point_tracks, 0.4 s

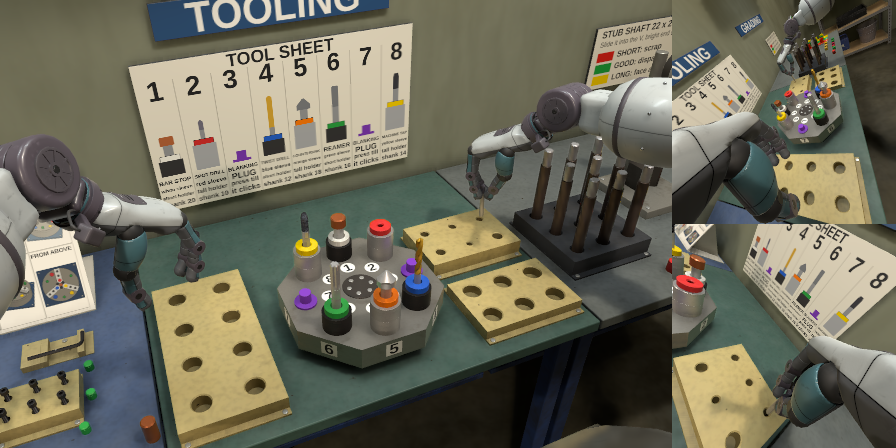R 322 -72 1225, 0 80 60, -78 -37 50, 0, tips 21 49 153, 34 67 155, 9 63 154. L -243 83 803, 3 82 57, -59 48 -65, 56, tips 21 -20 153, 34 -96 155, 9 -96 155. Base. Camera 766, -4 -82 -57
0: (493.3, 140.4, 1.152)
1: (488.3, 191.2, 1.220)
2: (479.9, 188.0, 1.230)
3: (0.021, 0.049, 0.153)
4: (0.034, 0.067, 0.155)
5: (0.009, 0.063, 0.154)
10: (145.0, 211.1, 0.734)
11: (142.0, 296.5, 0.778)
12: (184.3, 267.2, 0.827)
13: (0.021, -0.020, 0.153)
14: (0.034, -0.096, 0.155)
15: (0.009, -0.096, 0.155)
base: (0.000, 0.000, 0.000)

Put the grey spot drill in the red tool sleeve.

0: (478.2, 117.1, 1.093)
1: (473.8, 171.8, 1.160)
2: (465.1, 168.7, 1.170)
3: (0.022, 0.053, 0.151)
4: (0.033, 0.065, 0.154)
5: (0.009, 0.061, 0.154)
10: (144.8, 211.1, 0.734)
11: (141.9, 296.5, 0.778)
12: (184.2, 267.2, 0.827)
15: (0.009, -0.097, 0.155)
